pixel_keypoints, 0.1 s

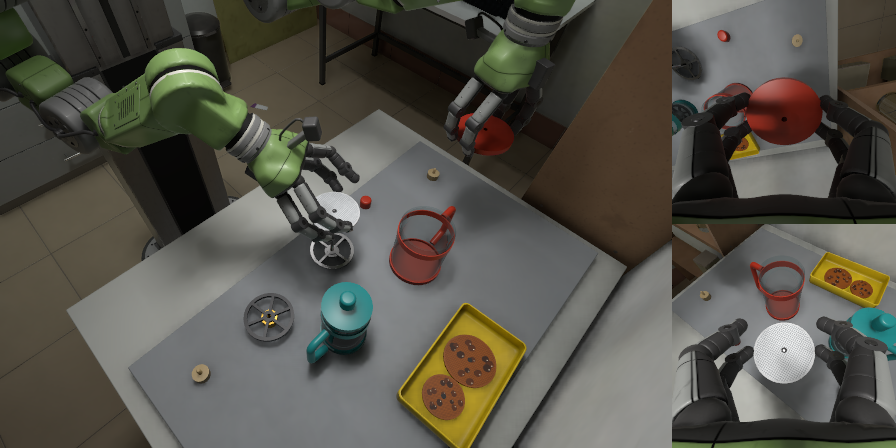R 5 -28 576, 71 49 50, -14 80 -59, 76, tips 18 -48 147, 18 44 147, -18 46 146, -18 -46 147. L 226 -143 591, -3 59 81, 86 -39 32, 74, tips 18 46 147, 18 -44 147, -18 -46 147, -18 45 147. Base. Camera 600, 4 -59 -81

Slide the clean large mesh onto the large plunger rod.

R439401501t500500500i500500500m500499500r500501500 L678250500665347496627371504t500493500i502509499m502513499r502488499 B500500500
